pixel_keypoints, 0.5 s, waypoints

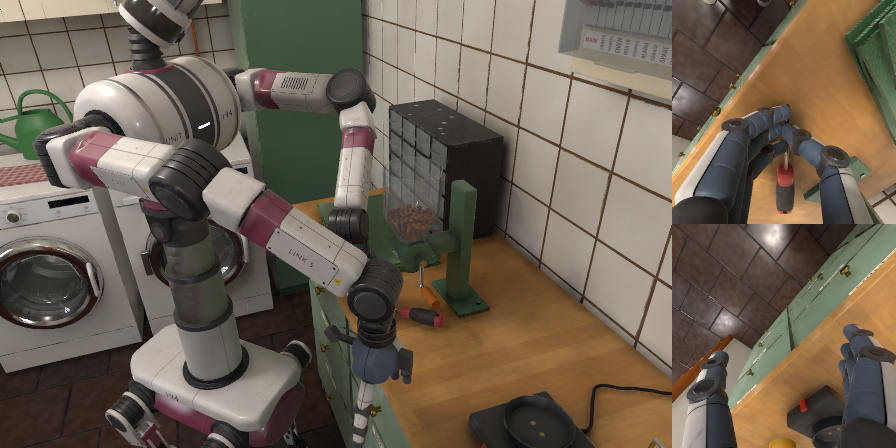R 71 300 841, 6 87 49, 47 -46 76, 126, tips 0 -75 145, 23 74 147, 0 74 147, -23 74 147. L 84 180 1182, 25 76 60, 53 -62 57, 0, tips 0 6 144, 23 -2 145, 0 -7 147, -23 0 145. Camera 1640, -6 -87 -49

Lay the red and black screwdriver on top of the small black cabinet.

R540684500 L522561494534611496529623490t500493497i500500500m500506497r500500500
